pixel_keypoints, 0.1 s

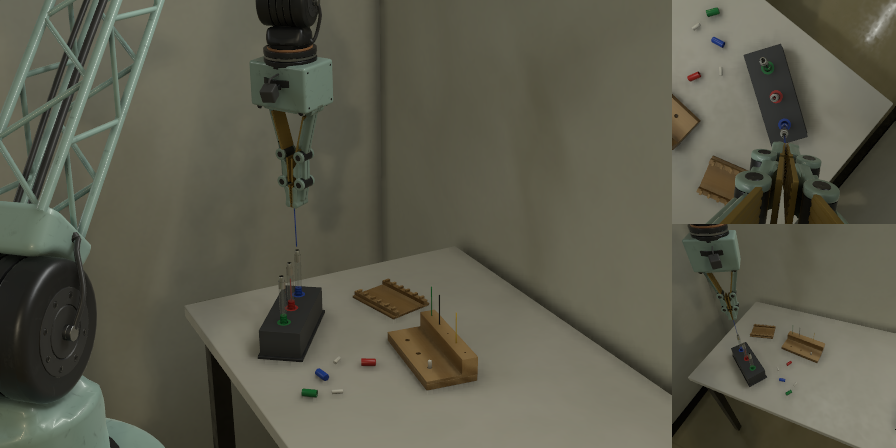R -69 -53 1833, 3 92 39, -81 -20 55, 0. Base. Camera 895, -3 -92 -38

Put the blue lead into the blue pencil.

R458358502465456502457454501 B500500500
